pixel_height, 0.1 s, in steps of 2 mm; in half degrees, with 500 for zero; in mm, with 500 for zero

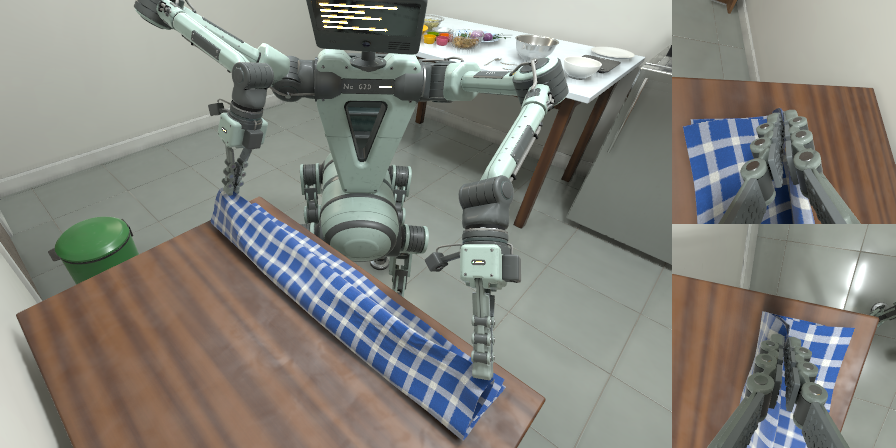R -220 482 715, -29 95 -8, 69 27 67, 3. L 211 486 292, -8 63 -78, -52 -69 -50, 2. Camera 1339, 1 63 77, 100 -2 0

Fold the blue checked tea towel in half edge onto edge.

R243188418491500509502 L488360416500500501503
